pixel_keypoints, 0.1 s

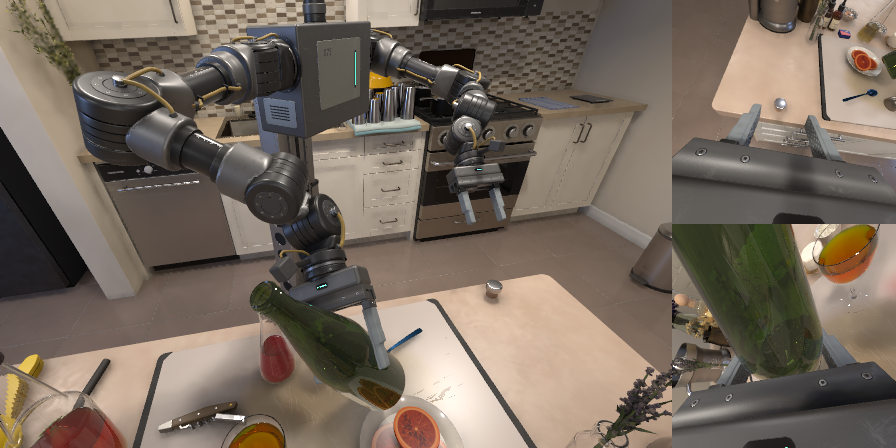R 18 187 406, 26 90 -34, -87 37 32, 81. L 338 -16 695, 14 95 -29, -99 11 -11, 62. Camera 535, -3 -84 -55

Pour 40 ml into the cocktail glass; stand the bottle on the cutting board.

R487572518534693522471710497 L634416501631490501664484501
